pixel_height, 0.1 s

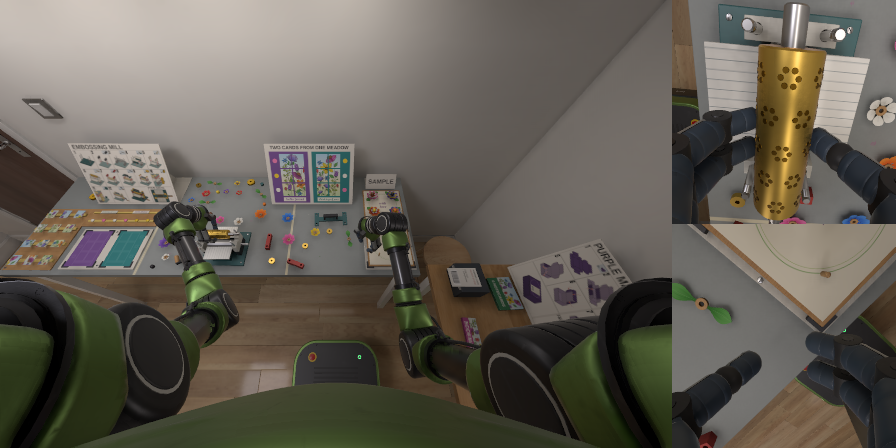R 122 805 420, 1 100 0, 71 -1 -70, 32, tips 0 -25 145, 12 24 147, -12 24 146. L -502 796 461, 0 100 0, 0 0 100, 32, tips 0 25 144, 12 -25 146, -12 -25 146. Base. Head 0 57. Camera 938, 0 84 54, 100 0 0

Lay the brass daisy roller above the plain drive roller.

R365243133t500499500i500501500m500500500 L214234125500500500485t500477491i500522492m500521493 B500500500
